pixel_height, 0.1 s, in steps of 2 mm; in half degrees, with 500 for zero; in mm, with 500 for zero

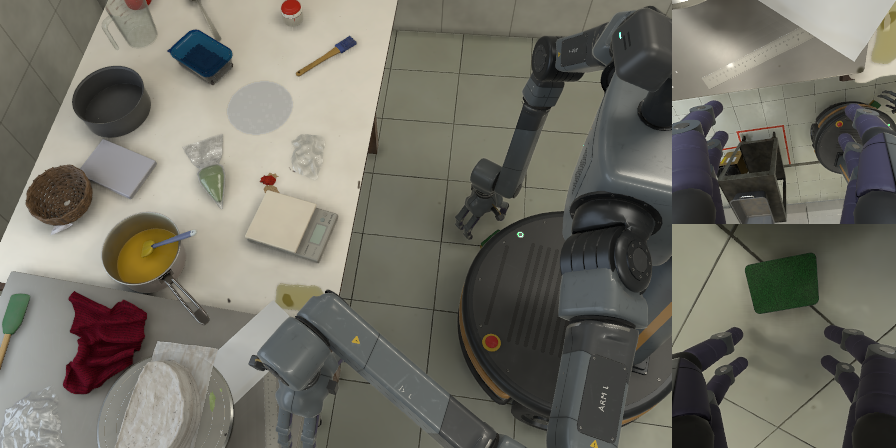R 282 1910 999, 3 100 -5, -86 0 -51, 103, tips 22 -61 176, 22 61 176, -22 61 176, -22 -61 176. L -149 1149 266, 0 100 0, 34 0 94, 151, tips 22 88 176, 22 -88 176, -22 -88 176, -22 88 176. Camera 1952, -9 88 47, 100 10 0

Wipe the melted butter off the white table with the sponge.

R481224023497495497501t500500500i500501500m500501500r500499500
